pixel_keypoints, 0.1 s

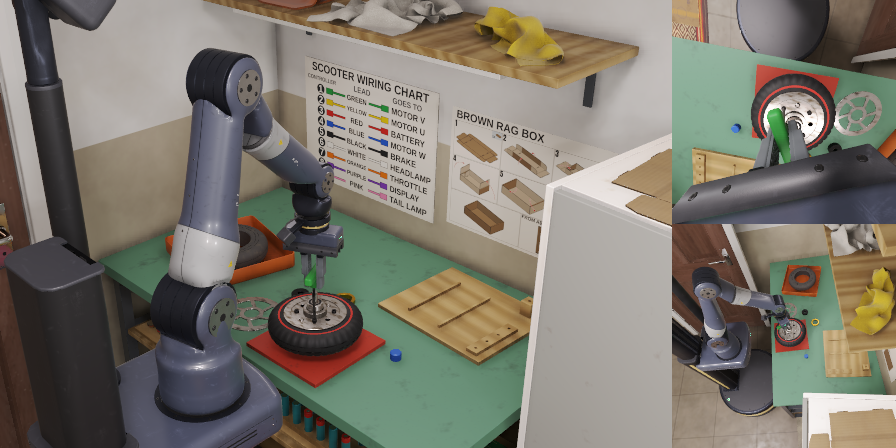R -44 113 1709, 1 89 46, -95 -14 29, 15. Base. Camera 1060, -1 -89 -45

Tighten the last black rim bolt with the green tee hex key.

R476504500482585501473583499 B500500500
